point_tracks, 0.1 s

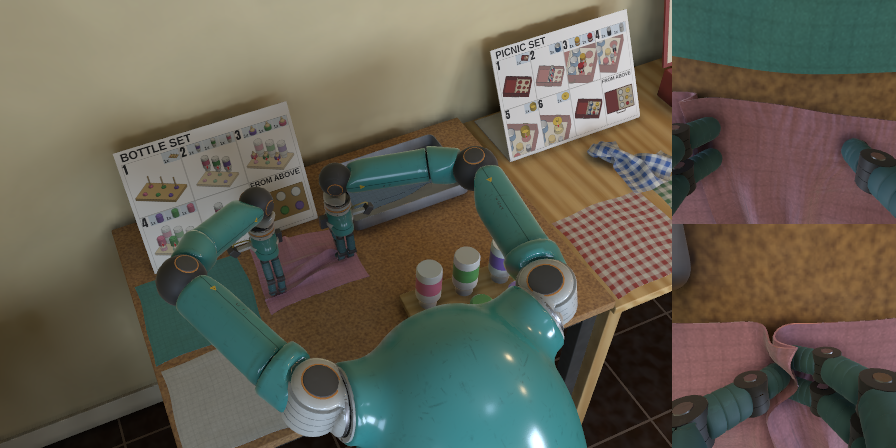R 13 63 1844, 6 68 73, 38 66 -65, 0, tips 0 -5 140, 12 7 144, -12 5 145. L -154 117 1806, 6 68 73, -37 -66 65, 80, tips 0 48 145, 12 -50 145, -12 -50 145. Base. Camera 1405, -6 -68 -73
0: (337.5, 214.8, 1.756)
1: (339.0, 246.6, 1.851)
2: (342.3, 252.3, 1.838)
3: (0.000, -0.005, 0.140)
4: (0.012, 0.007, 0.144)
5: (-0.012, 0.005, 0.145)
10: (262.3, 238.6, 1.719)
11: (262.3, 258.1, 1.839)
12: (275.8, 288.4, 1.773)
13: (0.000, 0.048, 0.145)
14: (0.012, -0.050, 0.145)
15: (-0.012, -0.050, 0.145)
base: (0.000, 0.000, 0.000)

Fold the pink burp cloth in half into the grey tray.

0: (337.9, 215.3, 1.760)
1: (339.5, 246.9, 1.854)
2: (342.7, 252.6, 1.841)
3: (0.000, 0.015, 0.128)
4: (0.012, -0.010, 0.135)
5: (-0.012, -0.016, 0.133)
10: (262.4, 239.0, 1.720)
11: (264.1, 262.5, 1.831)
12: (273.9, 284.6, 1.783)
13: (0.000, 0.030, 0.144)
14: (0.012, -0.033, 0.146)
15: (-0.012, -0.034, 0.146)
